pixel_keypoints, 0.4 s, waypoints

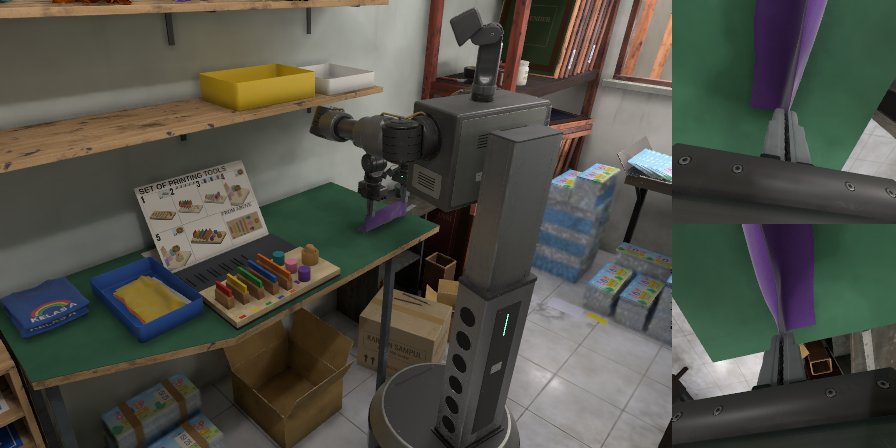R 279 -102 2001, -2 89 45, -69 -34 64, 3. L 135 -41 1877, -2 89 45, 69 34 -64, 2. Base. Camera 895, 2 -89 -46

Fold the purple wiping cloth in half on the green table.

R574434497575477495568472499 L541454497542499495536494499 B500500500
